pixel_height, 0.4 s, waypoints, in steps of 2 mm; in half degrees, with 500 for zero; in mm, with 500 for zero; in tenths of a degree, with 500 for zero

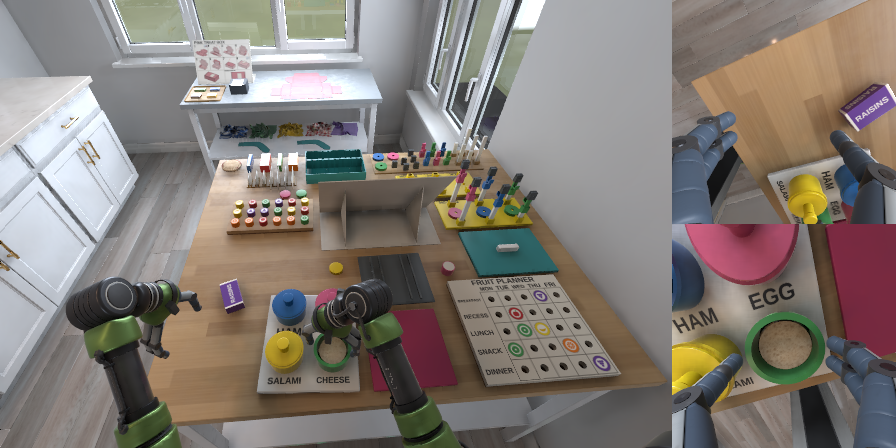R -9 753 331, 0 100 0, 98 0 -18, 91, tips 0 -55 145, 12 54 146, -12 54 146. L -368 694 344, 0 100 0, 39 0 92, 103, tips 0 60 145, 12 -60 146, -12 -59 146. Base. Camera 1691, 0 71 70, 100 0 0

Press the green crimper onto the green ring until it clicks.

R349339484500513500498t500501500i500499500m500499500 L178327499500500500499t500500500i500500500m500500500 B500500500
